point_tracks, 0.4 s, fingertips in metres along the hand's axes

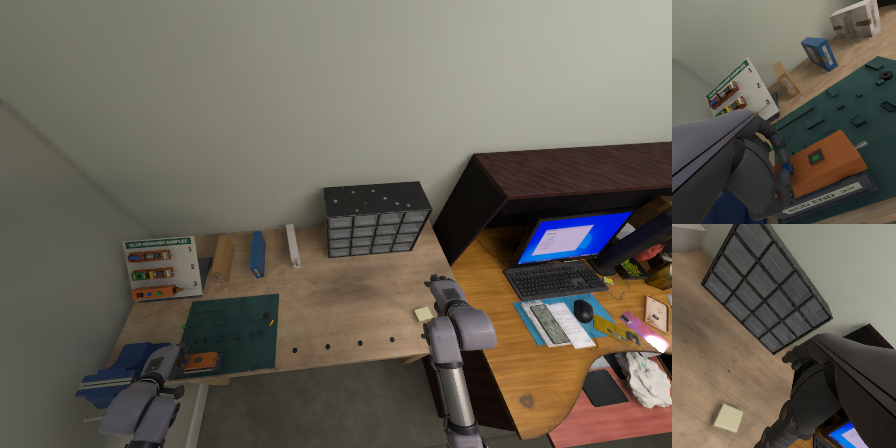R 309 240 696, 21 52 83, -7 -84 54, 96, tips 15 -12 123, 26 105 124, 5 106 125, -16 106 122, -40 102 103. L -485 438 717, -5 56 83, 26 81 -53, 0, tips 15 -34 108, 22 -54 110, 5 -45 63, -12 -43 56, -28 -40 51. Base. Camera 1804, 0 -62 -79
0: (441.4, 289.7, 0.597)
1: (440.5, 320.1, 0.665)
2: (428.9, 281.8, 0.728)
3 thumb: (0.015, -0.012, 0.123)
4 index: (0.026, 0.105, 0.124)
5 middle: (0.005, 0.106, 0.125)
6 ring: (-0.016, 0.106, 0.122)
7 little: (-0.040, 0.102, 0.103)
10: (161.5, 357.4, 0.618)
11: (183.3, 363.2, 0.712)
12: (183.8, 356.1, 0.723)
13 thumb: (0.015, -0.034, 0.108)
14 index: (0.022, -0.054, 0.110)
15 middle: (0.005, -0.045, 0.063)
16 ring: (-0.012, -0.043, 0.056)
17 little: (-0.028, -0.040, 0.051)
base: (0.000, 0.000, 0.000)

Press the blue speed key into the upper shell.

0: (441.5, 289.7, 0.597)
1: (440.5, 320.1, 0.665)
2: (428.9, 281.8, 0.728)
10: (161.9, 357.9, 0.619)
11: (183.7, 363.6, 0.713)
12: (184.2, 356.5, 0.724)
13 thumb: (0.017, -0.044, 0.104)
14 index: (0.021, -0.043, 0.103)
15 middle: (0.005, -0.045, 0.064)
16 ring: (-0.012, -0.042, 0.056)
